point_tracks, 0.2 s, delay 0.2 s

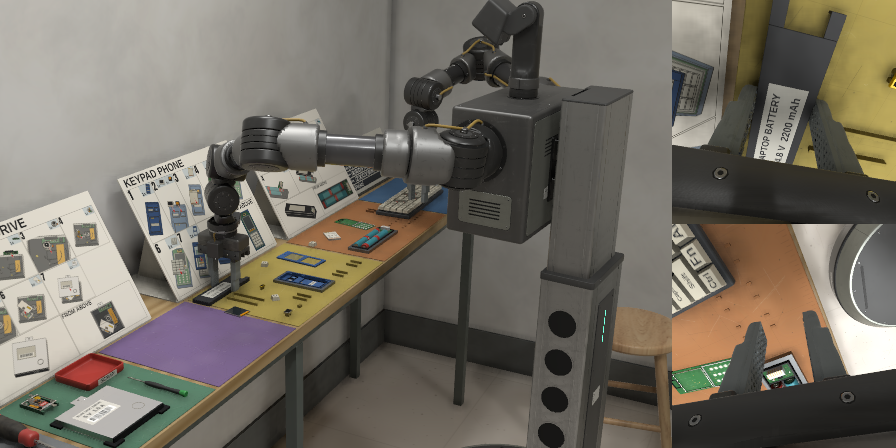R 225 -75 2459, -1 95 32, 77 21 -60, 32. L -254 136 2053, -1 95 32, 89 15 -42, 45. Base. Camera 811, 1 -95 -32
0: (418.7, 153.1, 2.420)
1: (409.3, 193.9, 2.475)
2: (424.9, 197.5, 2.443)
10: (222.1, 233.0, 2.014)
11: (235.9, 285.0, 2.039)
12: (212.1, 279.9, 2.066)
base: (0.000, 0.000, 0.000)

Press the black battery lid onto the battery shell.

0: (418.8, 153.1, 2.420)
1: (409.4, 193.8, 2.474)
2: (425.0, 197.4, 2.443)
10: (221.9, 229.8, 2.011)
11: (233.7, 281.4, 2.039)
12: (213.9, 277.2, 2.061)
